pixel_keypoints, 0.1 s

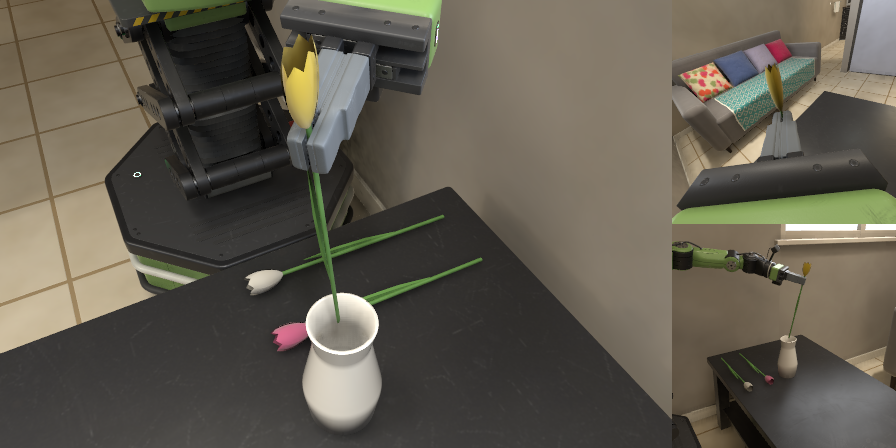R -13 -48 334, -32 83 -46, -94 -24 23, 1. Camera 1079, -1 -69 -73

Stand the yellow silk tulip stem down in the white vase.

R534260582493455596469446592
